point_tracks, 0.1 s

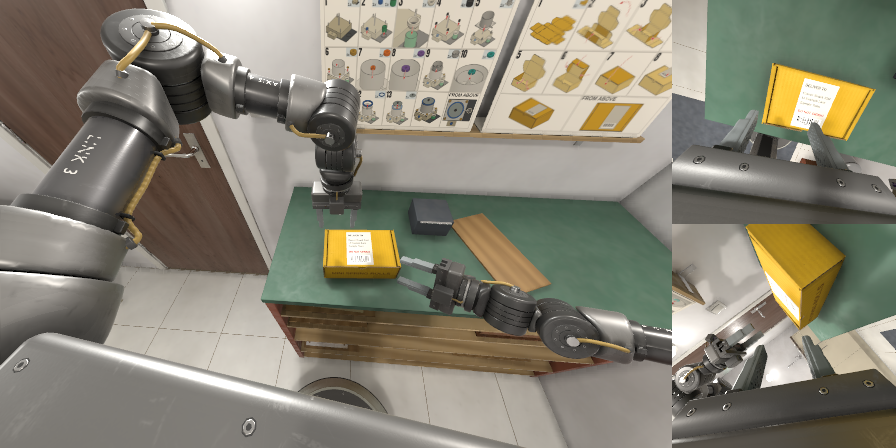R 168 116 549, -81 -24 53, 0 91 41, 50. L 2 -4 588, 0 65 76, 100 0 0, 70. Base. Camera 626, 0 -65 -76
0: (457.5, 289.8, 0.485)
1: (405.3, 258.3, 0.535)
2: (401.7, 281.8, 0.564)
10: (335.9, 186.0, 0.496)
11: (352.9, 221.4, 0.588)
12: (318.6, 221.3, 0.588)
base: (0.000, 0.000, 0.000)

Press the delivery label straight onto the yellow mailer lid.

done
